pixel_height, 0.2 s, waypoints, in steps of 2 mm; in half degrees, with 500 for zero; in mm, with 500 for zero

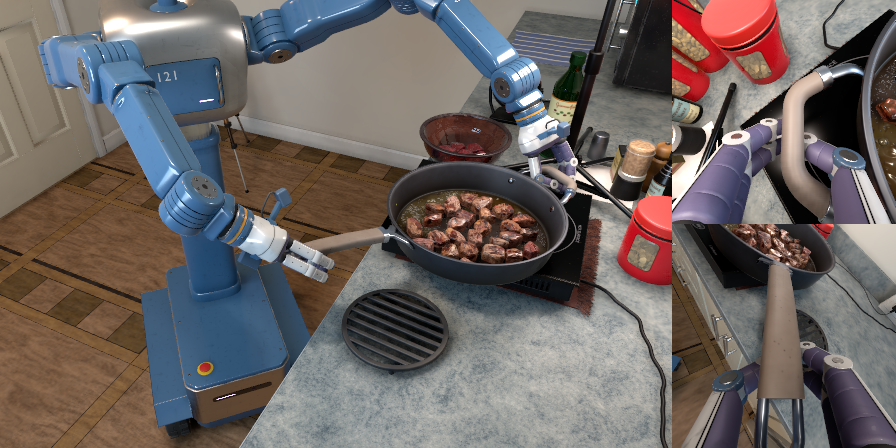R -26 604 668, 77 63 11, 46 -43 -78, 0, tips 0 -6 145, 12 5 146, -12 5 146. L 455 626 938, 45 79 -41, -86 26 -45, 0, tips 0 7 141, 12 4 143, -12 4 143. Camera 1634, 0 61 79, 100 0 0

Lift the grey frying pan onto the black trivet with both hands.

R321266515t500526482i500478487m500478487 L561186504500500500500t500502501i500498501m500499501
